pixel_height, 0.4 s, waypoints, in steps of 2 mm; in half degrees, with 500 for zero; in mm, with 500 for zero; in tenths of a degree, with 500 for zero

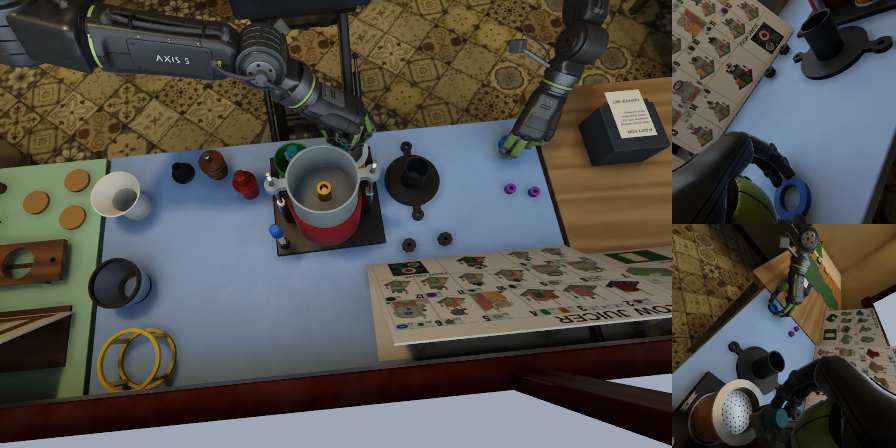R 1 576 332, 3 98 -20, 100 -1 8, 14, tips 15 33 124, 24 62 125, 6 63 125, -10 43 56, -22 42 51. L 387 728 413, 2 100 -2, 43 1 90, 35, tips 16 -20 125, 24 -70 126, 6 -70 125, -10 -43 56, -22 -42 51. Base. Camera 1513, -2 96 29, 100 2 0

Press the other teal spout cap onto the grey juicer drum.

R342143465500500500486t503529487i496486494m500485494r500500500l501499501 L510141393500500500485t500481495i499510497m500507498r500500500l500500500 B500500500
